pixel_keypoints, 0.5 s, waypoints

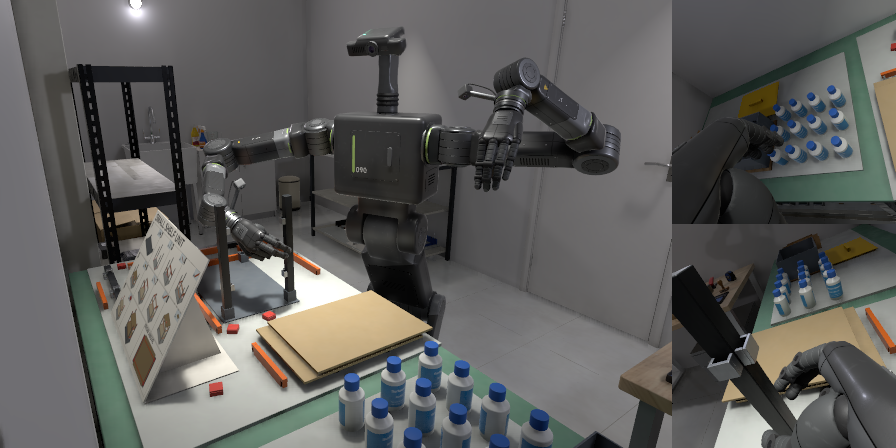R -142 64 1219, 80 43 41, 30 31 -90, 37, tips 14 22 124, 23 74 125, 6 74 125, -10 40 63, -22 38 58. L 313 -93 930, 0 95 30, 51 -26 82, 96, tips 15 12 123, 21 -106 124, 4 -106 125, -13 -107 122, -28 -104 102. Base. Camera 598, 0 -95 -30

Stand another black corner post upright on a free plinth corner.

R394495492433519494436531487t500499500i500500500m500499500r500500502l501500501 L656342500 B500500500
